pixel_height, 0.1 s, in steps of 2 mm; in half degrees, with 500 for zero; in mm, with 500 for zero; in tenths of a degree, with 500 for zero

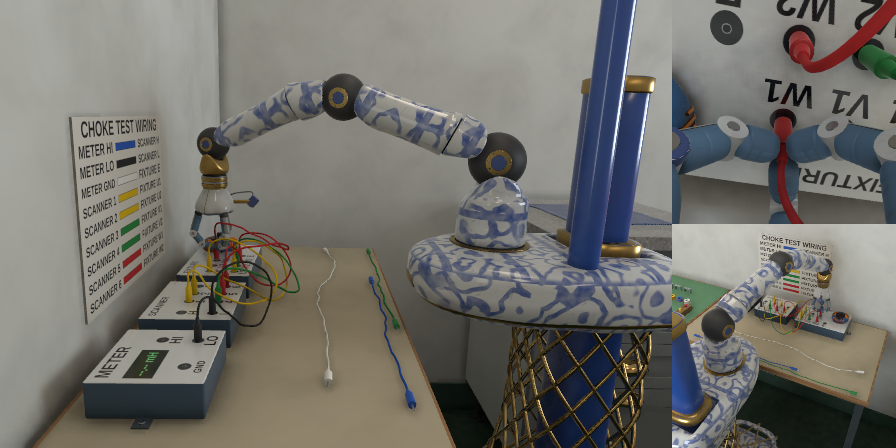R -279 325 1187, 0 100 2, -31 2 -95, 6, tips 0 -12 133, 9 5 133, -10 5 134. Base. Camera 1210, 1 21 98, 100 -3 0

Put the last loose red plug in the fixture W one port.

R216252437500500500494t500508495i490494493m510494493 B500500500
